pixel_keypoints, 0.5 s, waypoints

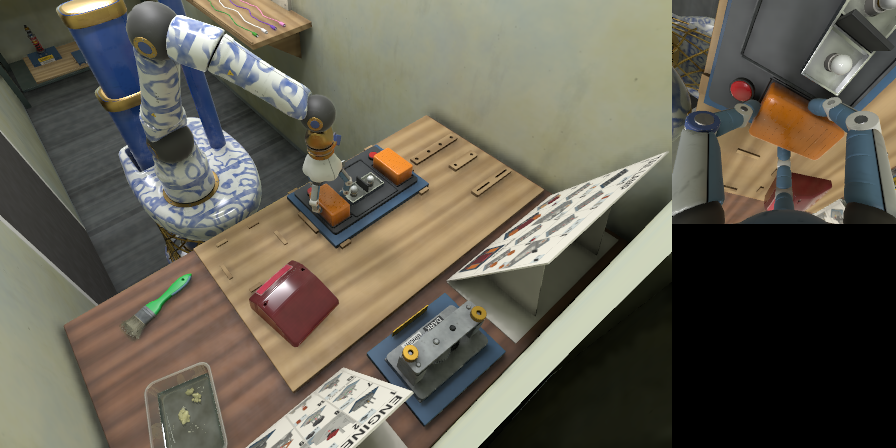R -28 -69 995, 4 62 78, 62 60 -50, 62, tips 0 -38 146, 34 20 146, -34 20 146. Base. Camera 1574, -2 -62 -79

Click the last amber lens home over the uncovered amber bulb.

R485406500478444502499473498t500497500i501501500m498502500 B500500500
